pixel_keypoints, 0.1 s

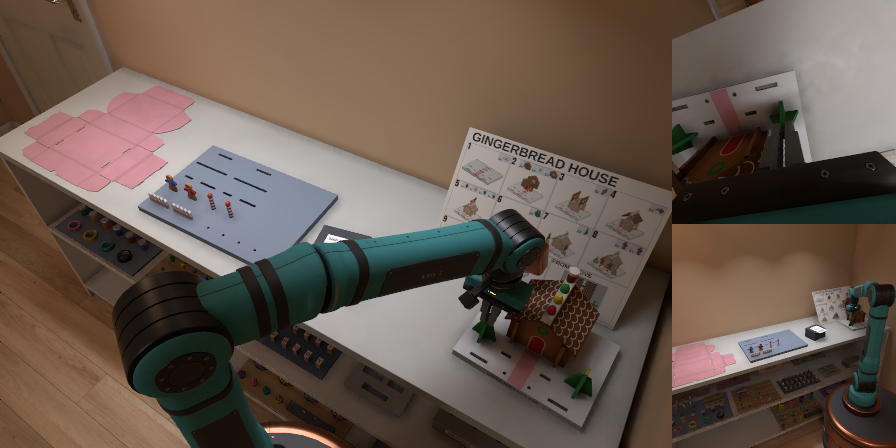R 299 183 1028, 5 69 72, -78 -43 46, 5. Camera 959, -5 -69 -72

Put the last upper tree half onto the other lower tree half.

R661582500659646497642631503
